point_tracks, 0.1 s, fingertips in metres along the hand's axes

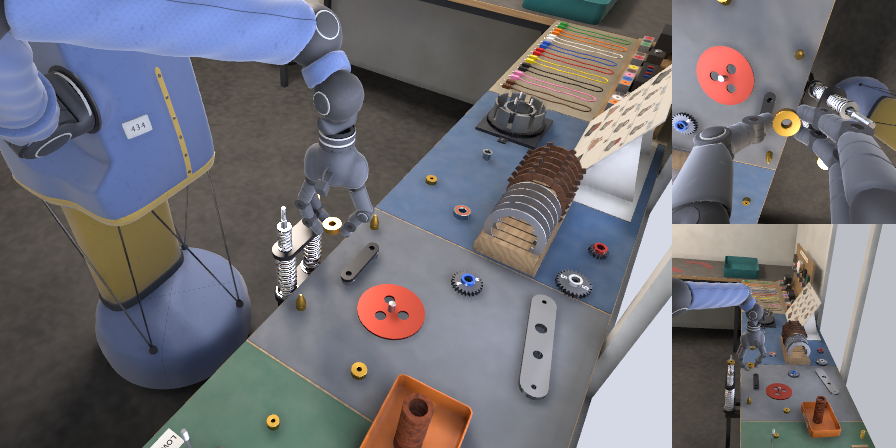R -3 -1 932, -3 73 68, -93 -27 25, 26, tips 0 -24 177, 15 25 179, -15 23 178. Base. Camera 782, 3 -73 -68
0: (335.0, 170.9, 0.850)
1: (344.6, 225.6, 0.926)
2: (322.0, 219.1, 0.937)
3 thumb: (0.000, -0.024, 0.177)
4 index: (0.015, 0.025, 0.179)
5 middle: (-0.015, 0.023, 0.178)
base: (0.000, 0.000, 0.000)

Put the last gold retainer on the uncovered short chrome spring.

0: (315.1, 151.4, 0.832)
1: (321.6, 208.2, 0.909)
2: (306.9, 203.0, 0.918)
3 thumb: (0.000, -0.012, 0.173)
4 index: (0.015, 0.013, 0.175)
5 middle: (-0.015, 0.015, 0.175)
